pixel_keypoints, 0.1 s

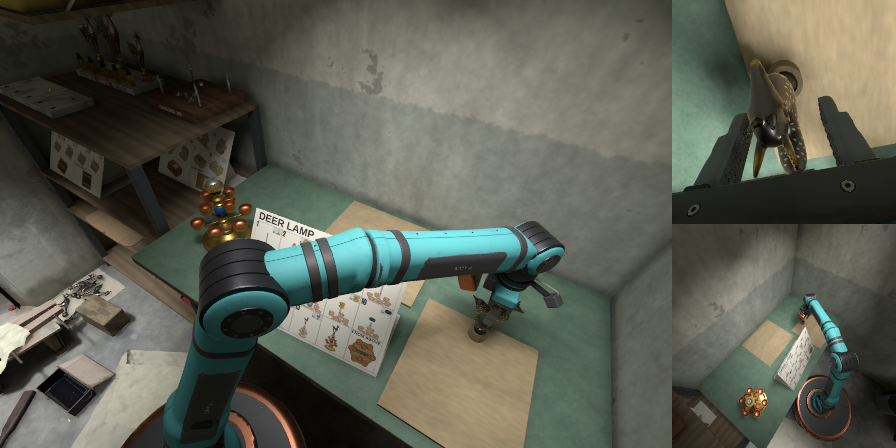R 380 212 788, -3 74 67, -53 56 -64, 57. Camera 805, 2 -74 -67

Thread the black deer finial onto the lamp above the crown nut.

R673584498655620483652637516
